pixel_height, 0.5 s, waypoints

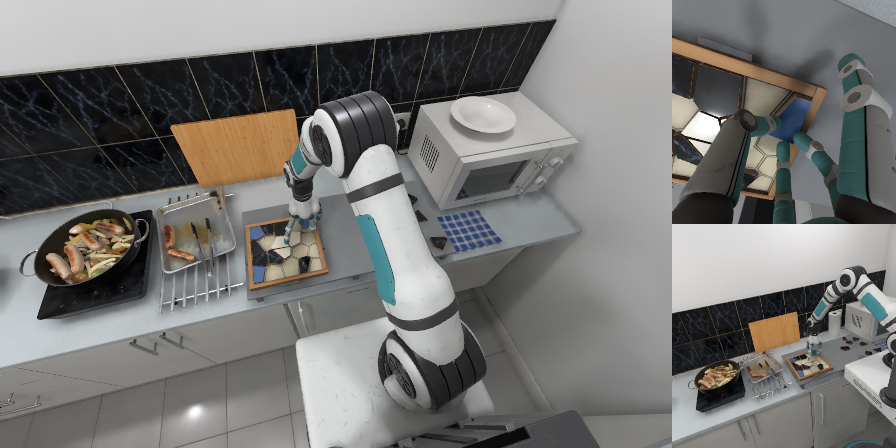R -102 792 575, 0 100 0, 93 0 -38, 24, tips 0 -20 147, 93 -30 144, 12 17 147, -12 15 147, -92 -30 143. Base. Camera 898, 0 81 59, 100 0 0

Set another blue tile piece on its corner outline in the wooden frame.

R306224097500500500485t500506497i500500500m496495497r504497498l500500500 B500500500
